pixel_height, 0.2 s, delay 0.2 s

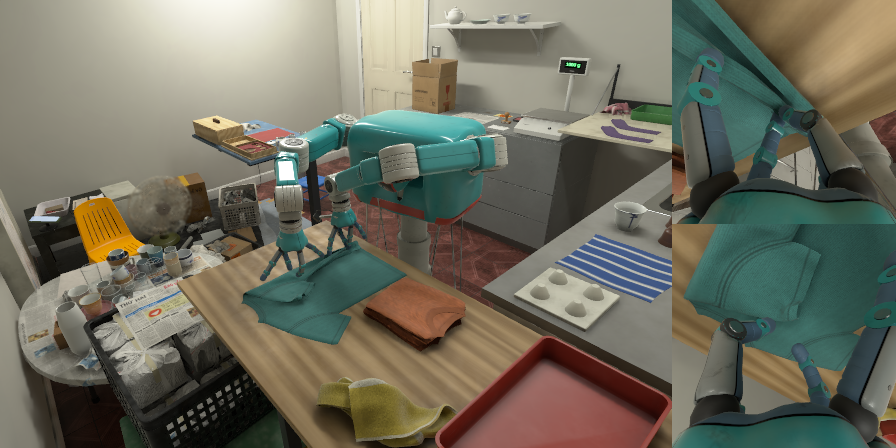R -163 657 997, -5 100 -4, 62 0 -79, 28, tips 0 -21 123, 96 0 108, 0 21 123, -96 0 108. L -14 728 1238, 7 99 -10, -62 13 77, 0, tips 0 2 123, 75 0 122, 0 -5 127, -77 0 122. Base. Camera 760, -3 46 89, 100 7 0

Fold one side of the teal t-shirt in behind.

R293269103500500500499t500500500i500500500m500500500r501500501 L345238051506500504500t500472476i501500500m500547456r500500500 B500500500
